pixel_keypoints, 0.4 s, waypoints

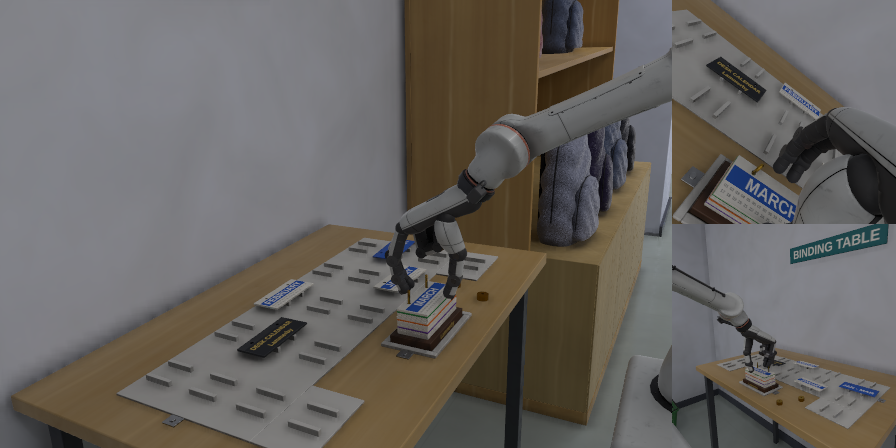R 166 111 1147, 5 95 30, -86 -11 49, 61, tips 21 25 177, 34 108 178, 9 108 178, -14 60 80, -31 59 72. Base. Camera 542, -5 -95 -30

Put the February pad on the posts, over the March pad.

R561456513585555512541545514t500499500i500502500m500502500r500497512l501497509 B500500500
